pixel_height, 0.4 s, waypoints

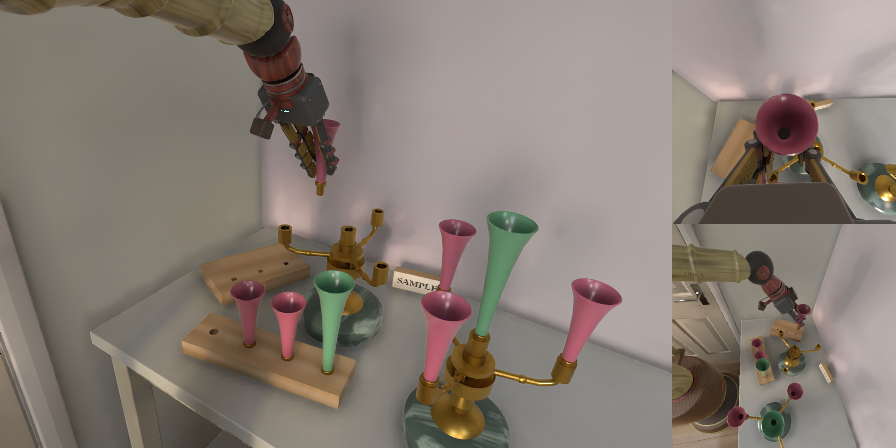R -6 279 757, 32 84 44, 86 -6 -51, 24. Base. Camera 579, 3 47 88, 100 -7 0

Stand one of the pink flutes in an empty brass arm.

R371163294501496499495 B500500500
